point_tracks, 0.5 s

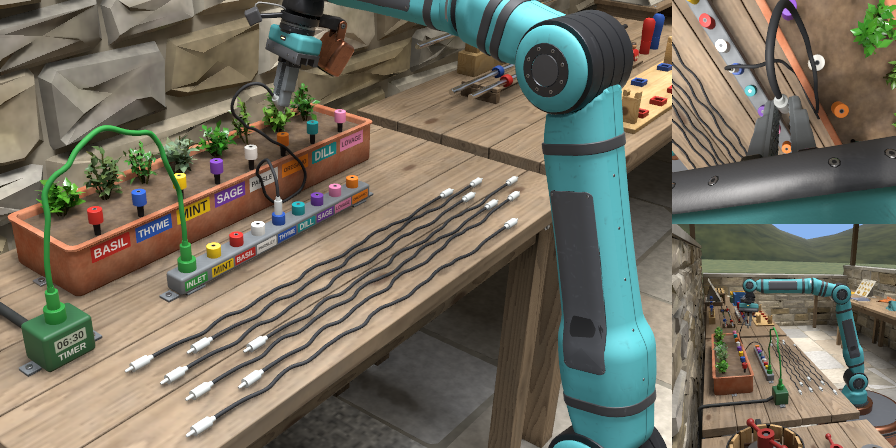R -99 -228 1519, -24 92 31, -53 -40 75, 12. Camera 1527, 1 -89 -46
0: (295.5, 31.3, 1.481)
1: (284.8, 99.5, 1.507)
2: (276.2, 94.4, 1.531)

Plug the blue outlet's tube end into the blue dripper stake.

0: (242.0, 52.2, 1.424)
1: (210.7, 116.0, 1.436)
2: (206.8, 112.3, 1.452)
